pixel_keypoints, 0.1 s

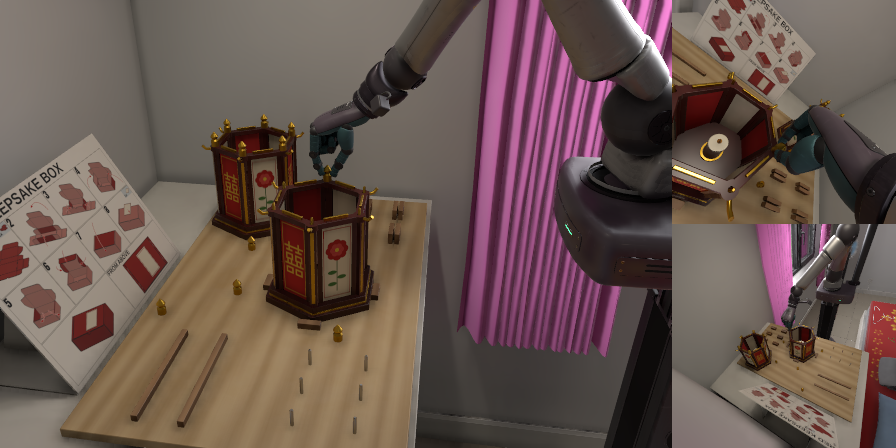R -16 -101 1164, -9 85 52, -98 -16 9, 0, tips 14 36 124, 16 57 125, 7 45 62, -10 43 56, -22 42 51. Base. Camera 696, 0 -88 -48

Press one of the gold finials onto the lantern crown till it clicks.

R496325500497419500483415500t499500500i500499500m500500500r500500500l500500500 B500500500
